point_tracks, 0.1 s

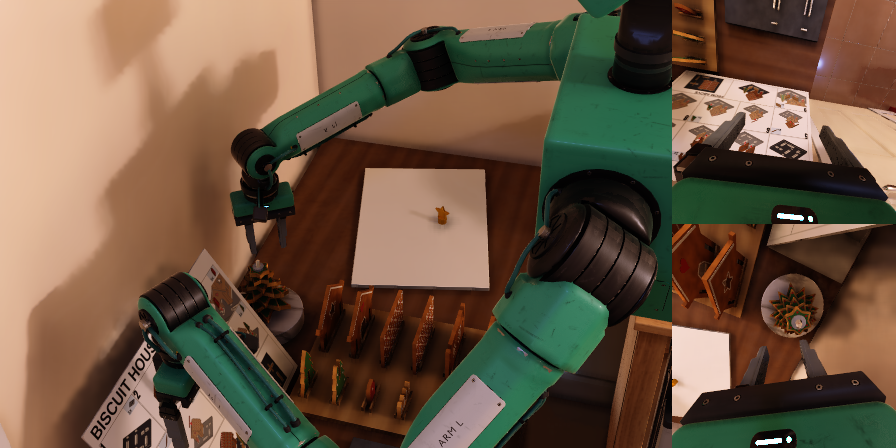R -130 36 1784, 5 77 64, -97 20 -16, 46. L -198 267 1356, 6 77 64, -32 62 -72, 110. Base. Camera 1329, -6 -77 -64
0: (260.1, 192.3, 1.707)
1: (283.7, 238.7, 1.789)
2: (249.7, 245.7, 1.779)
10: (183.9, 351.4, 1.279)
11: (177.8, 443.6, 1.309)
12: (215.9, 374.8, 1.403)
base: (0.000, 0.000, 0.000)

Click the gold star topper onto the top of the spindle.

0: (286.1, 184.0, 1.735)
1: (307.9, 229.3, 1.819)
2: (275.2, 237.8, 1.804)
10: (184.6, 350.6, 1.280)
11: (178.4, 442.8, 1.310)
12: (216.4, 374.2, 1.403)
